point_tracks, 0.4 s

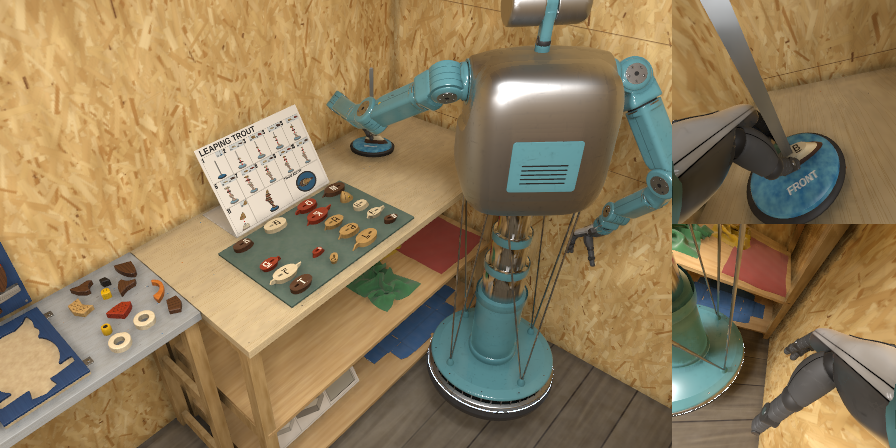R 857 113 1948, 0 93 36, -29 -35 89, 96, tips 15 -12 123, 21 106 124, 4 106 125. L 139 -344 2151, 43 79 44, -32 59 -74, 6, tips 16 -31 125, 15 -61 126, 6 -44 67. Base. Camera 1950, -5 -79 -61
0: (585.2, 223.5, 1.904)
1: (591.2, 262.2, 1.896)
2: (568.6, 248.9, 1.999)
3: (0.015, -0.012, 0.123)
4: (0.021, 0.106, 0.124)
5: (0.004, 0.106, 0.125)
10: (358.2, 106.7, 2.099)
11: (370.1, 135.6, 2.141)
12: (371.9, 132.4, 2.161)
13: (0.016, -0.031, 0.125)
14: (0.015, -0.061, 0.126)
15: (0.006, -0.044, 0.067)
base: (0.000, 0.000, 0.000)

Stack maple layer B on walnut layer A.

10: (358.2, 107.2, 2.100)
11: (369.9, 136.3, 2.141)
12: (372.0, 132.7, 2.164)
13: (0.016, -0.028, 0.125)
14: (0.016, -0.064, 0.126)
